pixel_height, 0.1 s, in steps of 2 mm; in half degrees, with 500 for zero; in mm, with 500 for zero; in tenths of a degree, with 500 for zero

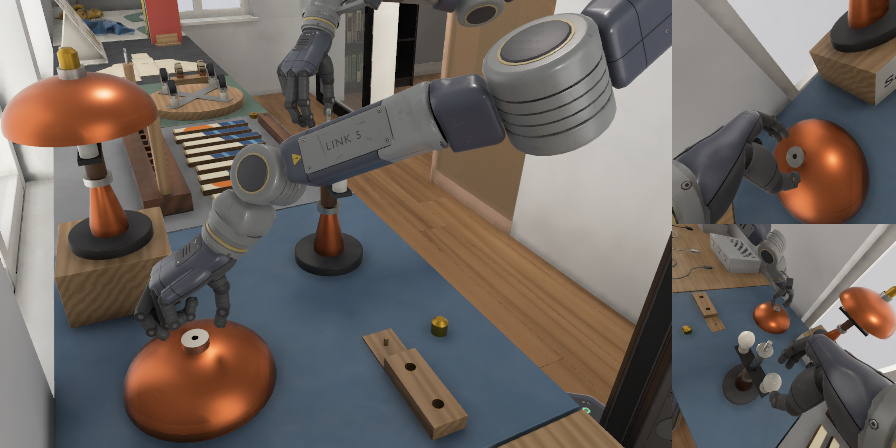R -31 306 892, 15 99 -8, -58 3 -81, 44, tips 14 18 124, 24 77 125, 6 77 125, -10 40 66, -22 39 59. L -187 465 532, 0 100 0, 98 0 22, 56, tips 14 -11 124, 23 -82 126, 7 -82 125, -10 -41 66, -21 -39 60. Base. Camera 1348, 0 51 86, 100 0 0

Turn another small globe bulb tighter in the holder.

R317116519500500500499t500500500i500499500m500500500r500500500l500500500 L191321442500500500501t500500500i500500500m500500500r500500500l500500499 B500500500
